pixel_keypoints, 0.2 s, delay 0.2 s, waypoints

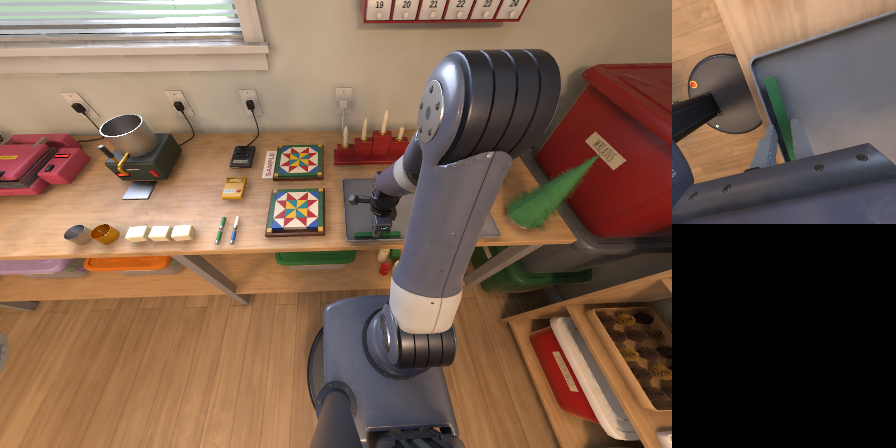R 132 20 749, 0 53 85, -5 -85 53, 22. Base. Camera 687, 0 -54 -84

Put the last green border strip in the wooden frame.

R543480519538519517536502516
